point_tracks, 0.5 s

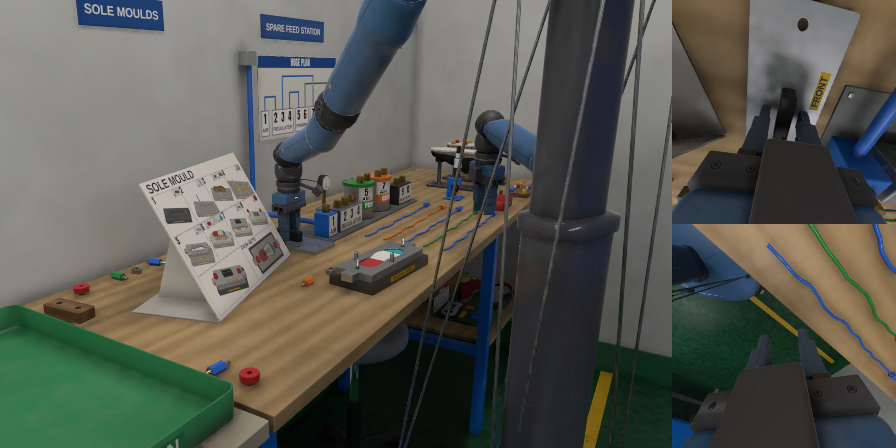R 399 -43 1528, 0 96 28, -36 -26 90, 38. L -129 28 1576, 0 96 27, 52 -23 82, 37. Base. Camera 477, 1 -96 -27
0: (486.3, 163.1, 1.494)
1: (489.2, 209.7, 1.502)
2: (476.5, 204.6, 1.554)
10: (287.8, 191.0, 1.544)
11: (294.5, 230.8, 1.599)
12: (282.5, 235.7, 1.552)
base: (0.000, 0.000, 0.000)

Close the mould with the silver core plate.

0: (486.2, 163.1, 1.494)
1: (489.2, 209.7, 1.502)
2: (476.4, 204.6, 1.554)
10: (287.8, 191.1, 1.544)
11: (291.3, 232.2, 1.587)
12: (285.8, 234.4, 1.565)
